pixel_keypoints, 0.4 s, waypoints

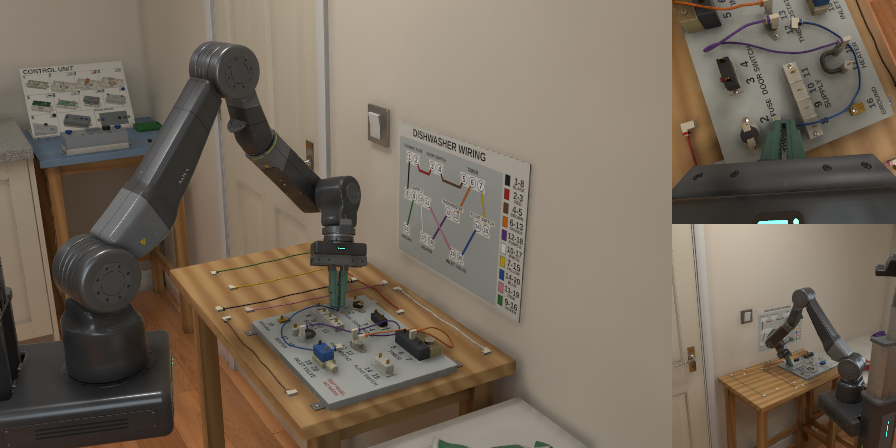R 3 159 1596, -2 99 -15, -97 -5 -24, 6. Base. Camera 723, -1 -94 -34

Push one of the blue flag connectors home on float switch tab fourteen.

R502527500506614499497613500 B500499500
